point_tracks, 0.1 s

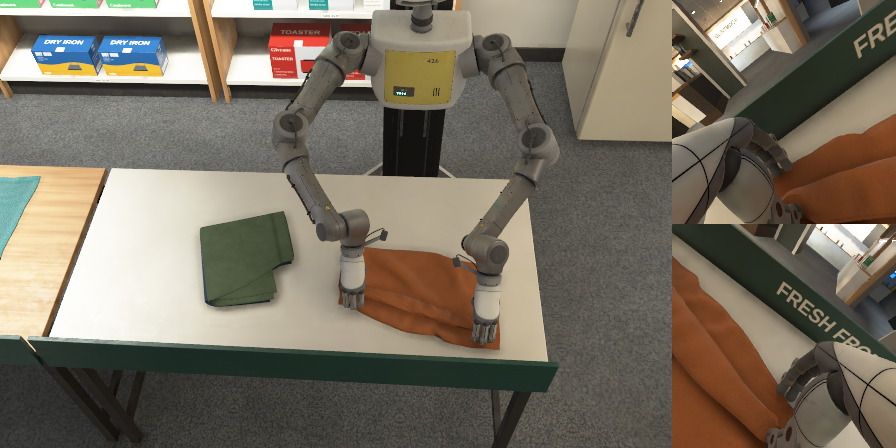R 63 202 1937, 5 53 84, -7 84 -53, 40, tips 14 22 134, 24 79 135, 7 79 135, -11 79 132. L 388 288 1853, 4 66 75, 8 -75 66, 40, tips 14 -23 134, 25 -79 135, 7 -79 135, -11 -79 131. Base. Camera 1693, -4 -61 -79
0: (356.2, 273.7, 1.836)
1: (357.7, 284.1, 1.953)
2: (356.5, 303.0, 1.921)
3: (0.014, 0.022, 0.134)
4: (0.024, 0.079, 0.135)
5: (0.007, 0.079, 0.135)
6: (-0.011, 0.079, 0.132)
10: (481.8, 302.9, 1.763)
11: (475.6, 318.8, 1.873)
12: (476.8, 337.3, 1.833)
13: (0.014, -0.023, 0.134)
14: (0.025, -0.079, 0.135)
15: (0.007, -0.079, 0.135)
16: (-0.011, -0.079, 0.131)
base: (0.000, 0.000, 0.000)

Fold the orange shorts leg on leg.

0: (356.2, 273.4, 1.837)
1: (357.5, 285.6, 1.952)
2: (356.4, 304.1, 1.918)
3: (0.013, 0.022, 0.134)
5: (0.006, 0.080, 0.135)
10: (481.8, 303.4, 1.763)
11: (475.7, 320.5, 1.870)
12: (477.0, 338.7, 1.830)
15: (0.006, -0.079, 0.135)
